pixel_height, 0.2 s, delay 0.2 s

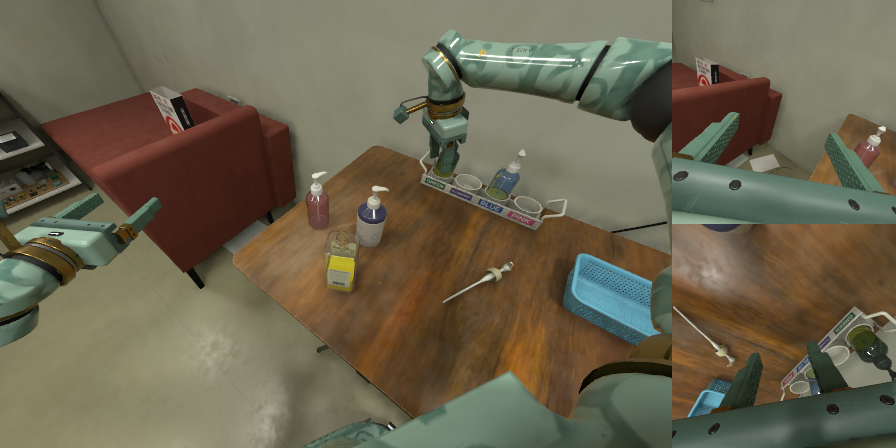R 247 330 501, 25 97 4, -14 -1 99, 52. L -375 297 316, 8 14 99, 100 2 -9, 100. Base. Head -20 48. Camera 557, 0 74 67, 100 0 0

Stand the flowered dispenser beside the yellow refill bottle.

R398168225501542519500 L122203260 B500500500 E501500
